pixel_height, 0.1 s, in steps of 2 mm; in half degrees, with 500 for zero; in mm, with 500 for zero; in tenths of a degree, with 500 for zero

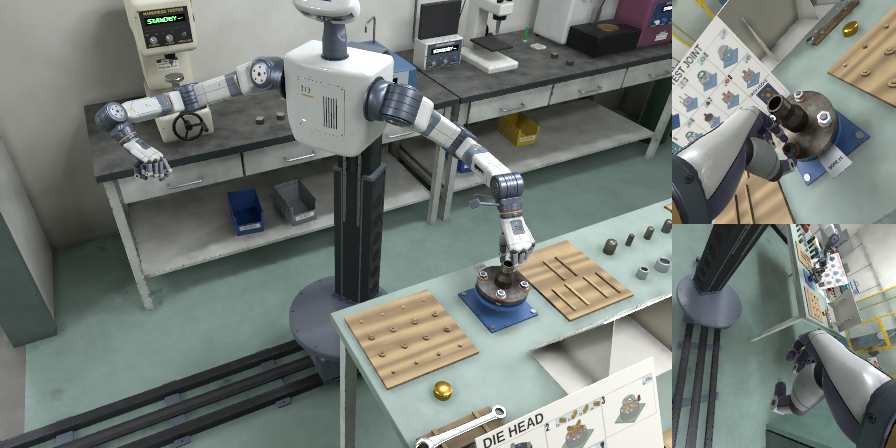R -569 888 1363, -5 97 -25, 98 0 -18, 22, tips 16 21 107, 17 72 108, 7 44 74, -10 40 66, -22 39 60. L 472 998 1097, 0 100 0, -25 0 97, 15, tips 15 -26 124, 15 -68 126, 6 -43 74, -10 -40 66, -21 -39 60. Base. Camera 1906, 0 61 79, 100 1 0

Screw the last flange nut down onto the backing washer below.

R152181509500500500501t500500501i500501500m500500500r500500500l500500500 L506264454500490500501t500501500i499500500m500500500r500500500l500500499 B500500500
